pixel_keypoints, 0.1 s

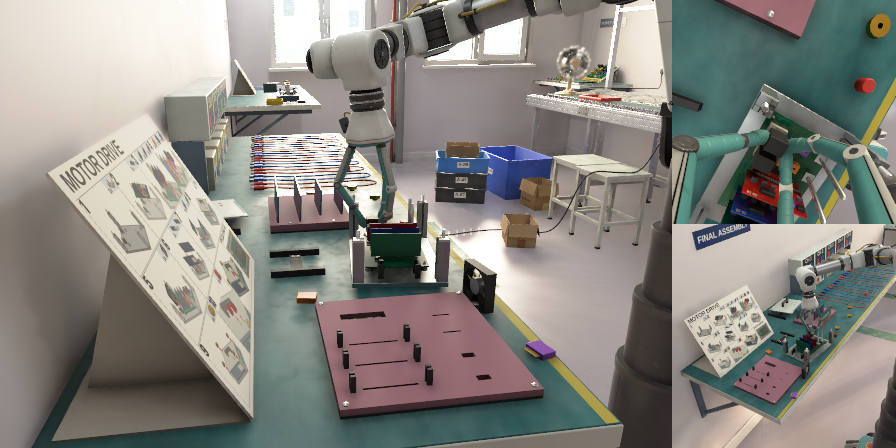R 76 -6 971, 11 94 32, 99 -10 -3, 10, tips 0 -24 198, 3 4 198, -3 4 199. Base. Camera 361, -1 -95 -32

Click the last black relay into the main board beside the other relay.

R535404503520502503560495502t500539485i458473472m542474471 B500500500
